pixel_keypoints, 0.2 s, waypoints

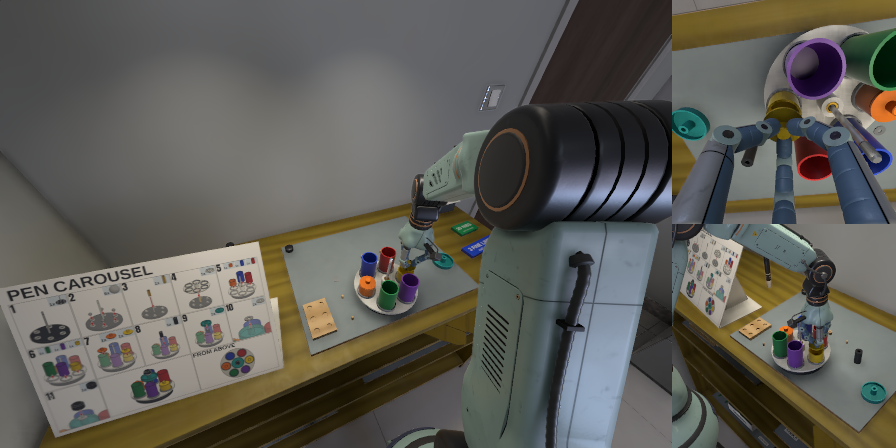R 223 115 689, 0 78 63, -96 -18 22, 9, tips 0 -13 146, 10 6 146, -11 7 146. Base. Camera 649, 0 -78 -62

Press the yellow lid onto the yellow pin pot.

R579512505577558503564554506t500520488i475485481m525485481 B500500500
